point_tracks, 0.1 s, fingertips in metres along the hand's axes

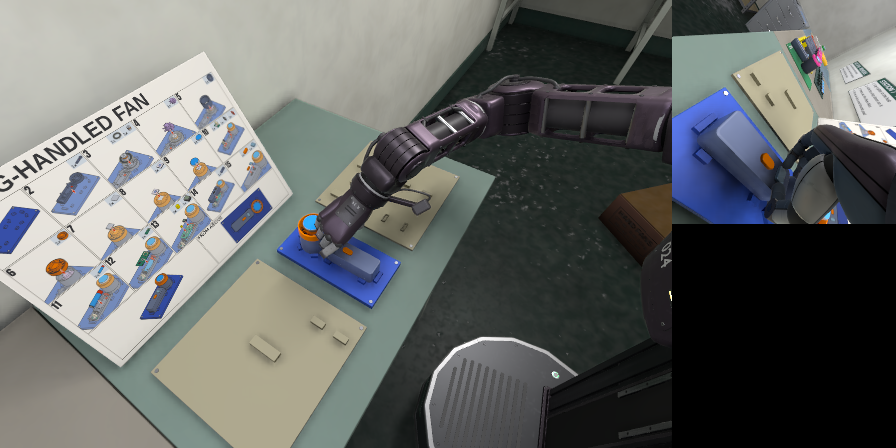R -2 36 632, -24 40 88, -66 60 -45, 10, tips 14 23 91, 15 55 91, 6 36 62, -8 34 56, -18 33 50. Base. Camera 561, -2 -61 -79
0: (353.2, 214.8, 0.526)
1: (339.4, 237.7, 0.638)
2: (328.4, 248.2, 0.625)
3 thumb: (0.014, 0.023, 0.091)
4 index: (0.015, 0.055, 0.091)
5 middle: (0.006, 0.036, 0.062)
6 ring: (-0.008, 0.034, 0.056)
7 little: (-0.018, 0.033, 0.050)
base: (0.000, 0.000, 0.000)

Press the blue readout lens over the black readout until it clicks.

0: (354.0, 214.0, 0.527)
1: (340.1, 236.9, 0.640)
2: (329.1, 247.4, 0.626)
5 middle: (0.005, 0.036, 0.063)
6 ring: (-0.008, 0.034, 0.055)
7 little: (-0.018, 0.032, 0.050)
